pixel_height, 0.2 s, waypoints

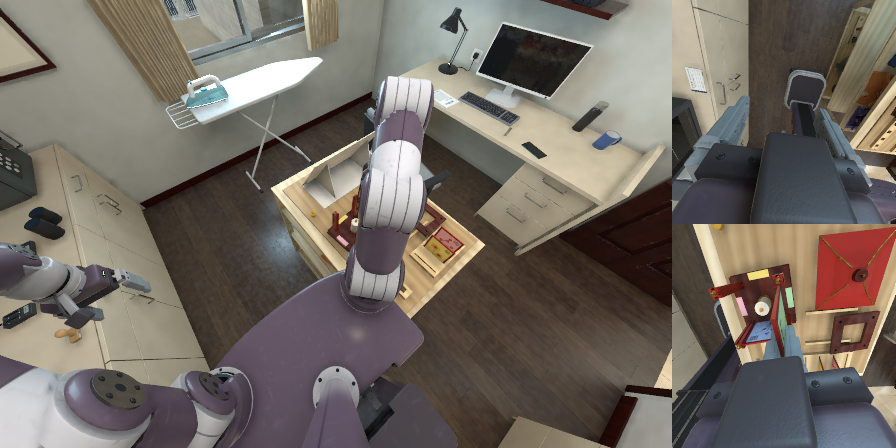R 132 673 537, -5 100 4, 71 0 71, 7. L -506 547 109, 0 100 0, 79 0 61, 94. Base. Head -38 60. Camera 956, 0 87 50, 100 0 0

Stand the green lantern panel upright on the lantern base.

R369191272500500500493 L121299408 B500500501 E501500
